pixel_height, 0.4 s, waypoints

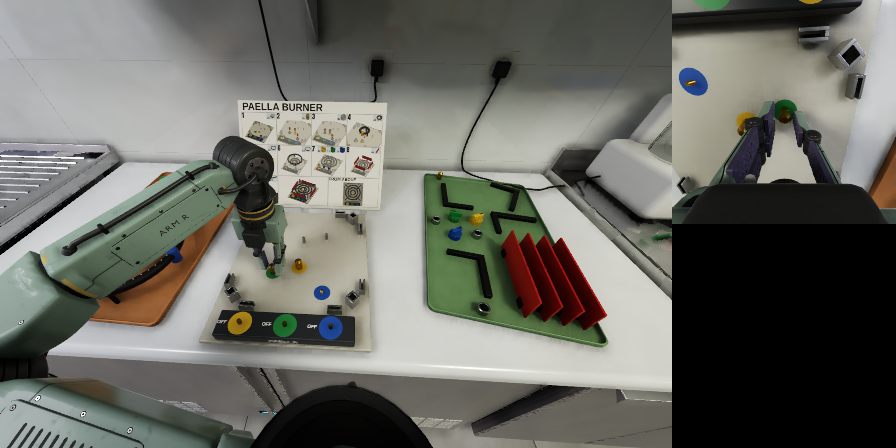R -143 439 345, 0 100 0, -99 0 11, 24. Base. Head 3 43. Camera 488, 0 68 73, 100 0 0

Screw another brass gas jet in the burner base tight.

R271261050500407500500 B499500500 E501500
